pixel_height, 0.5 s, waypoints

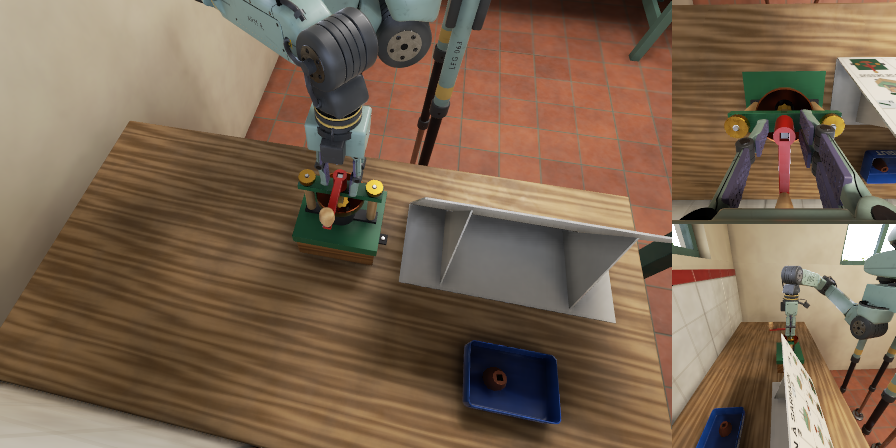R -5 514 358, 0 100 0, 98 0 -22, 39. Base. Camera 725, -2 89 46, 100 2 0

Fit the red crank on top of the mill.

R343145273500500500500 B500500500
